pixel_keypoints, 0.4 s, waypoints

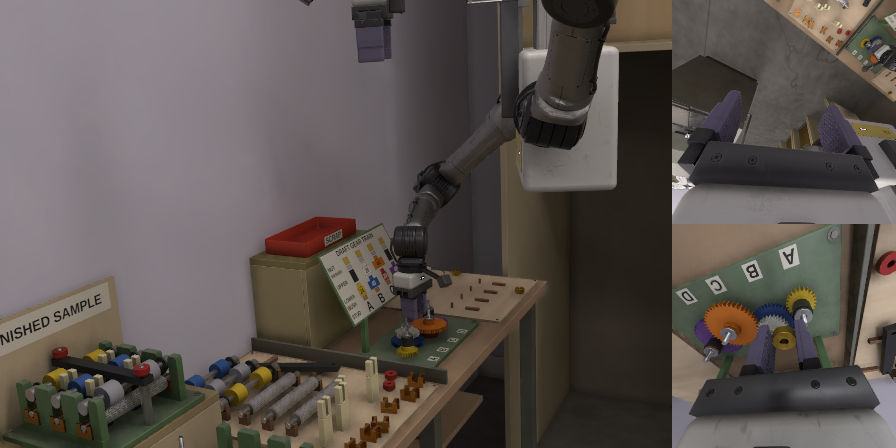R 187 208 1845, 7 97 23, -60 23 -76, 27. L 61 -266 1196, 7 97 23, 17 -24 95, 94. Base. Camera 756, -7 -97 -23

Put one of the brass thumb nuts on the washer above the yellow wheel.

R566564491570634486566638496 L534132500
